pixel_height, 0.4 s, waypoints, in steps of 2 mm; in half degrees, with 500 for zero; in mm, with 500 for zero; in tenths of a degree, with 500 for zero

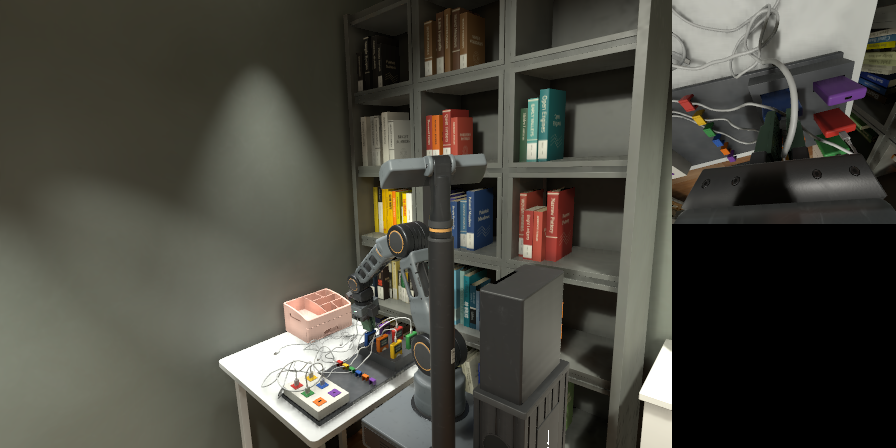R 83 637 1330, 13 98 11, 73 -18 66, 10. Base. Camera 762, -1 18 98, 100 6 0

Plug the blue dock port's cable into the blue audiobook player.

R368325062500500500491 B500500500
